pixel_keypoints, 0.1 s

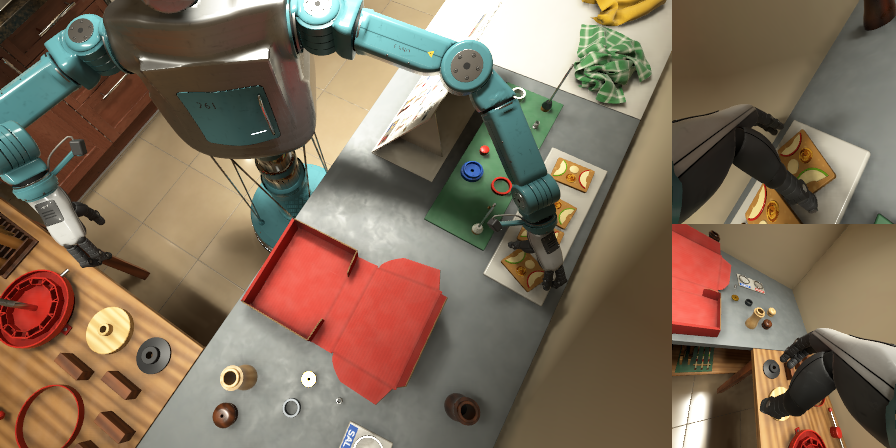R -467 28 771, 8 31 95, 30 90 -32, 62, tips 15 8 124, 21 85 125, 4 85 125. L 458 96 915, 9 35 93, -54 -76 34, 96, tips 16 14 123, 21 -107 124, 4 -108 124. Base. Camera 984, -10 -35 -93

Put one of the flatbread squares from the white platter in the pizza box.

R220490500264490501268550499t500500500i500500500m500500500 L712538506t500500500i500500500m500500500 B500500500
